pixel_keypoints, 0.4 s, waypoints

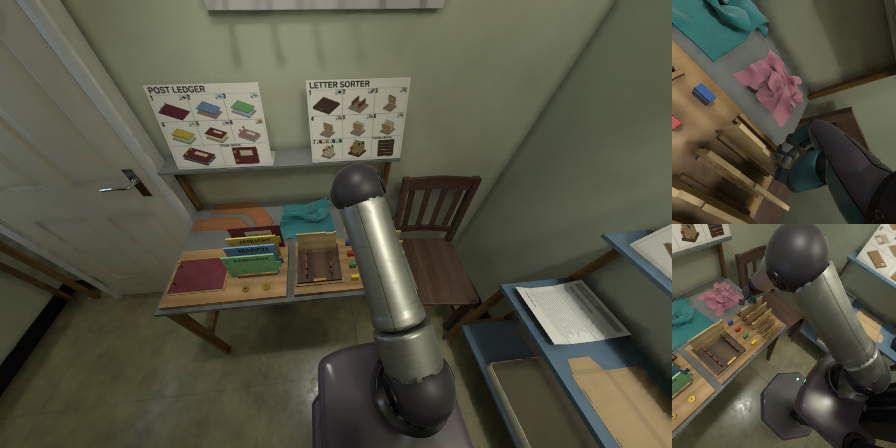R 209 35 961, 32 72 61, -10 -62 78, 4, tips 15 34 125, 24 54 126, 7 53 126, -10 40 66, -21 39 60. Base. Camera 868, 0 -67 -75

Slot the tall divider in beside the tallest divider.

R543477485548509495548507485t501508497i500496499m500499498r500500496l500500497
